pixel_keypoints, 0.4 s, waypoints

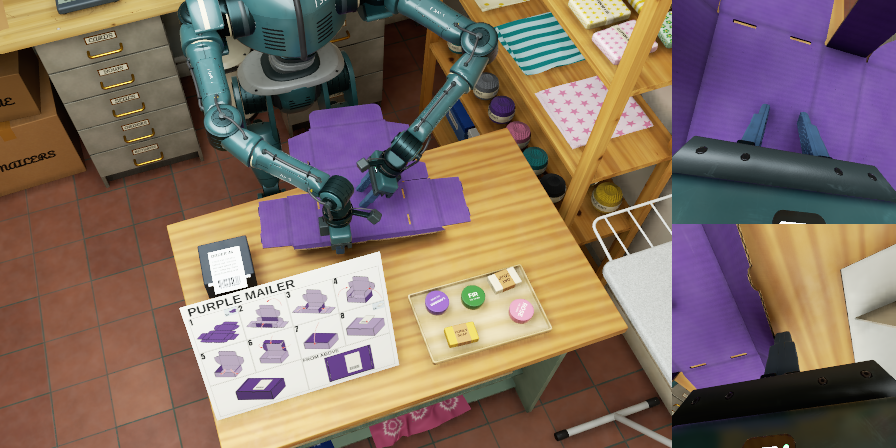R 10 58 1750, 4 61 79, 12 79 -61, 0. L 70 -73 1879, -47 54 70, -14 -83 54, 40. Base. Camera 2442, -3 -54 -84

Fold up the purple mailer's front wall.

R500474503502513504503526502 L550420505524448504528473506 B500500500
